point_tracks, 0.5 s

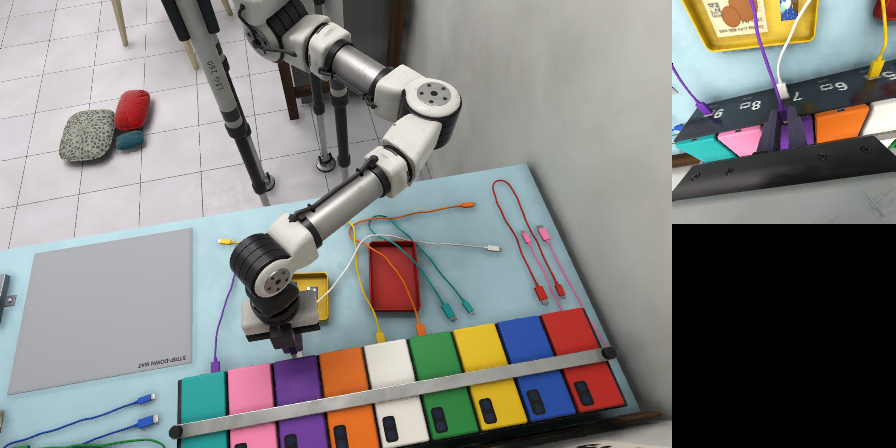R -75 205 662, 9 68 73, 99 -16 3, 11. Base. Camera 795, -5 -44 -90
0: (277.3, 306.3, 0.574)
1: (282.1, 344.6, 0.661)
2: (300.1, 341.6, 0.662)
base: (0.000, 0.000, 0.000)

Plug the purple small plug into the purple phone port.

0: (278.4, 307.2, 0.575)
1: (286.3, 345.0, 0.662)
2: (298.0, 343.0, 0.662)
